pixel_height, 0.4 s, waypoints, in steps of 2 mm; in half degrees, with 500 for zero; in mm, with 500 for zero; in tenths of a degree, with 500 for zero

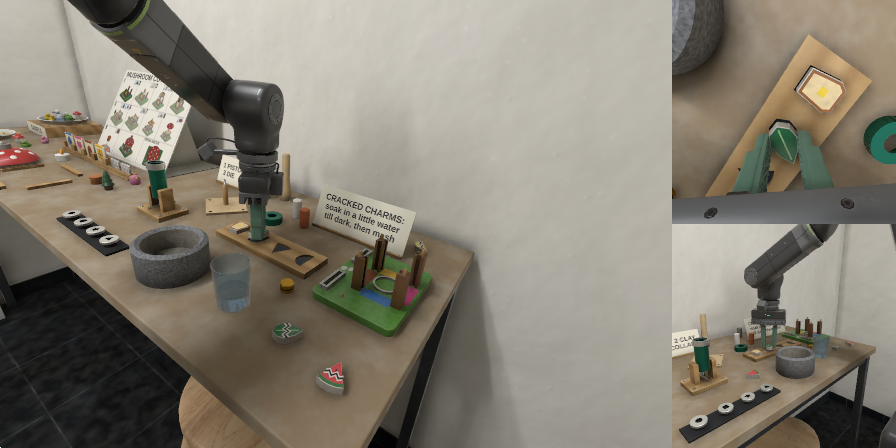R -125 281 543, 0 100 0, -7 0 100, 24. Base. Camera 1114, 4 43 90, 100 -9 0

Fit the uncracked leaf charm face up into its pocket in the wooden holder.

R257232412500501500515 B500500500
